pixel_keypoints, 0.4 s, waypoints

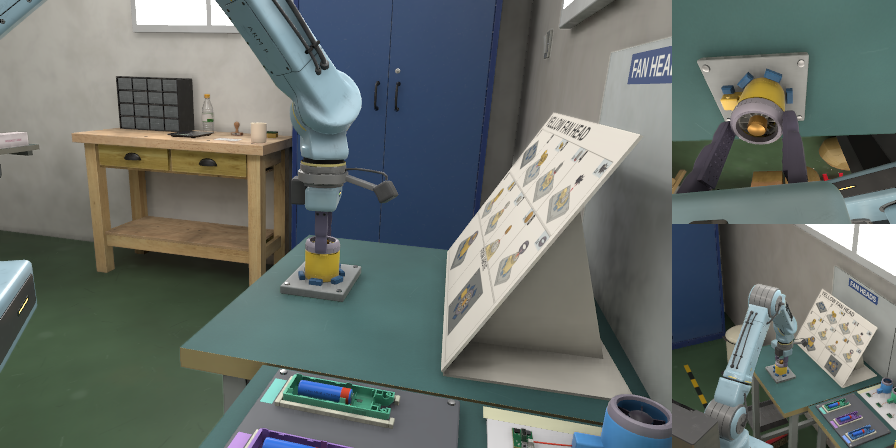R -21 28 734, -3 96 26, -9 26 -96, 51. Base. Camera 298, 3 -96 -27

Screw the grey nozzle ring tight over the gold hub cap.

R484404503488517498474536507 B500500500
